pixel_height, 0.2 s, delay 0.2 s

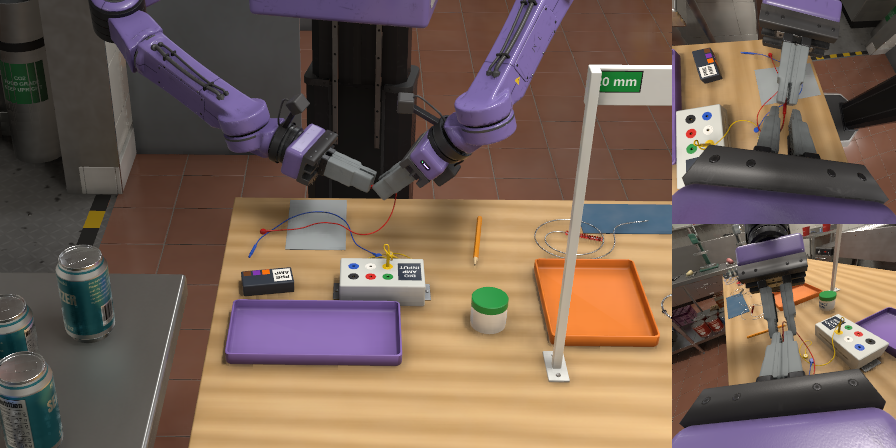R 44 870 1492, 89 26 -37, -38 0 -92, 4. L 77 872 1480, -65 71 27, 39 -1 92, 16. Camera 979, 0 54 84, 100 0 0

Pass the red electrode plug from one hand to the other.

R364178109500500500496 L384185105500500500484
